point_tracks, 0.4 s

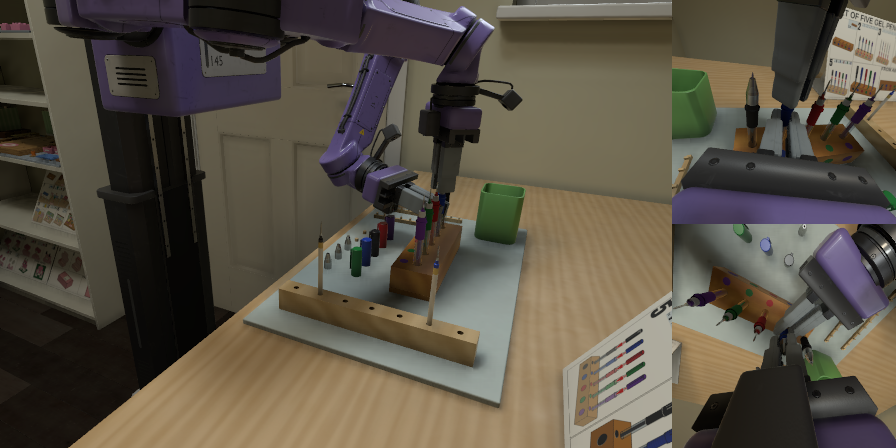R 173 -66 687, -3 93 37, -22 -37 90, 11. L 168 -24 708, 74 45 -51, -65 27 -71, 12. Base. Camera 333, 2 -93 -37
0: (451.7, 105.4, 0.643)
1: (446.4, 184.8, 0.673)
2: (437.9, 179.4, 0.701)
10: (379.2, 180.0, 0.769)
11: (431.4, 211.1, 0.697)
12: (440.6, 206.4, 0.719)
base: (0.000, 0.000, 0.000)

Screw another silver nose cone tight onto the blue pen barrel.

0: (451.2, 105.5, 0.643)
1: (438.5, 183.2, 0.681)
2: (445.0, 180.9, 0.695)
10: (379.1, 180.2, 0.769)
11: (433.1, 210.3, 0.701)
12: (438.9, 207.4, 0.715)
